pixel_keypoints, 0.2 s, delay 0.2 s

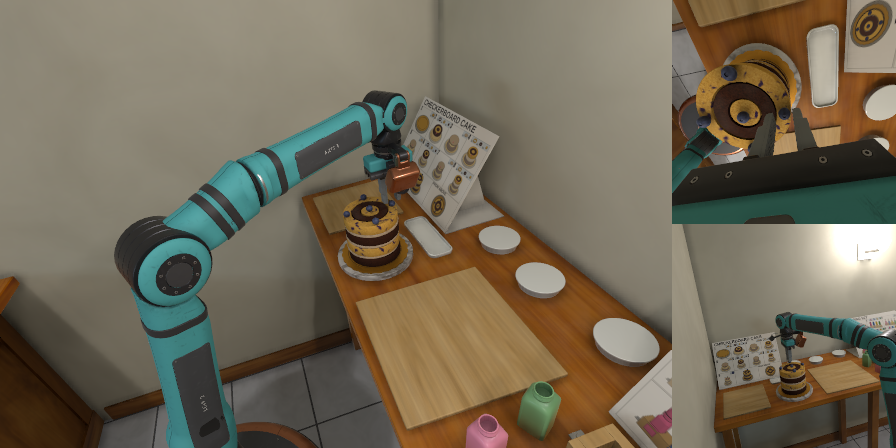R 141 -71 984, 15 81 56, 94 -29 16, 25. Base. Camera 702, -16 -81 -56

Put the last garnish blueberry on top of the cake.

R541358442531434443560421449 B500500500
